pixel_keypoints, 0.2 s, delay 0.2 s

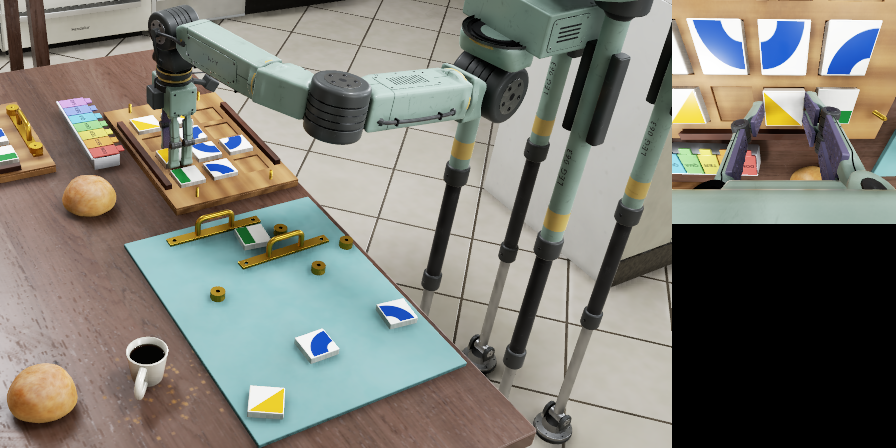R -305 -141 1744, -11 81 58, 52 55 -65, 49. Base. Camera 986, 11 -80 -59

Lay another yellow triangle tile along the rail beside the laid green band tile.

R338306502331379501344404503 B500500500
